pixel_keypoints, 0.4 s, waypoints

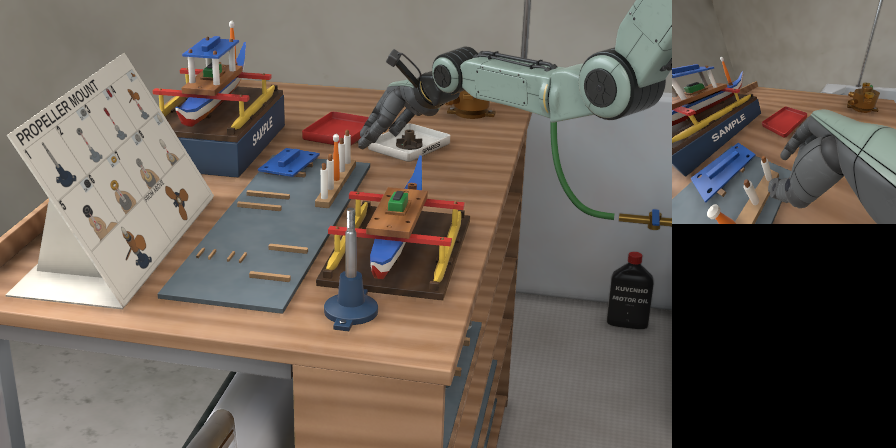R 58 -168 2070, -63 69 36, 7 -41 91, 20, tips 20 28 149, 20 83 150, 8 53 89, -14 49 80. Base. Camera 804, -1 -91 -42

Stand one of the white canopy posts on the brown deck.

R567303505525378504526365506t500500500i500500500m500500500r500500500 B500500500
